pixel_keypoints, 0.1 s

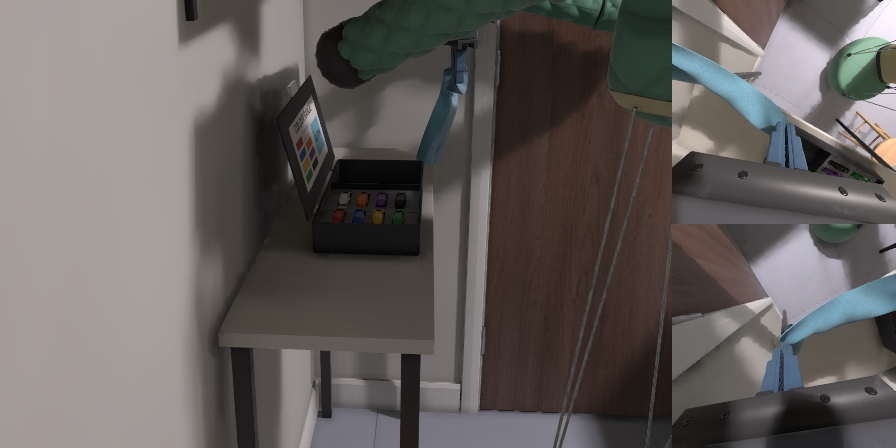R 299 -396 2034, 2 93 36, -41 33 -85, 3. L 279 -334 1865, 2 93 36, 20 35 -92, 2. Base. Camera 593, -2 -93 -35

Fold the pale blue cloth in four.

R620188500619261498617263502 L622201500622282502620280498 B500500500
